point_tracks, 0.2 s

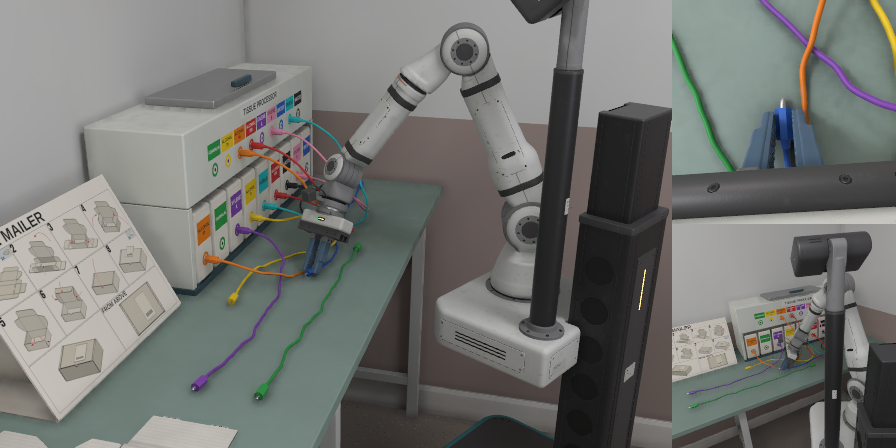R -52 96 1720, -31 95 -8, -80 -21 56, 15. Base. Camera 713, 0 -94 -35
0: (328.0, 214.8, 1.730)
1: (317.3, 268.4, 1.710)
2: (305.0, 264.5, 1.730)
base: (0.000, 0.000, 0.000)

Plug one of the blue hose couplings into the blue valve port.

0: (328.0, 214.9, 1.729)
1: (314.8, 267.7, 1.714)
2: (307.6, 265.4, 1.726)
